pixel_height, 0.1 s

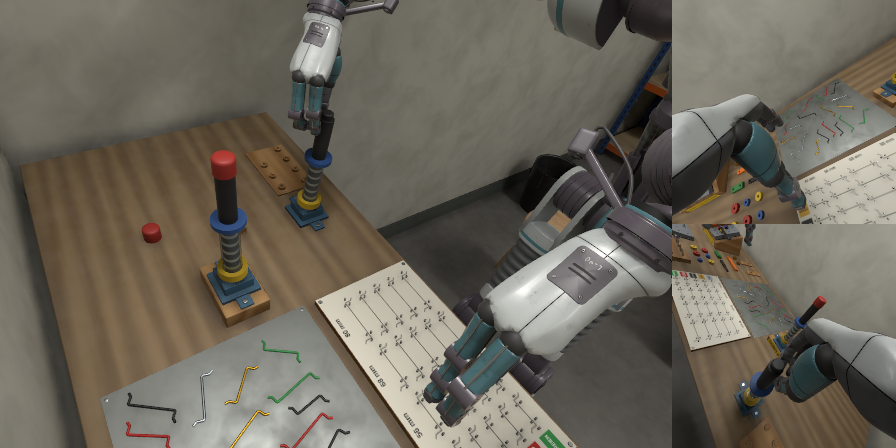R 5 414 697, 1 100 -1, -37 0 -93, 9, tips 24 44 152, 33 76 153, 8 72 153. L 203 389 221, 0 100 0, 84 0 55, 119, tips 21 13 152, 30 -130 154, 6 -130 154. Base. Camera 644, 8 69 72, 99 -11 0

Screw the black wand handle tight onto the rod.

R313118231500500501496t500502500i500498499m500500500 L492361256 B500500500
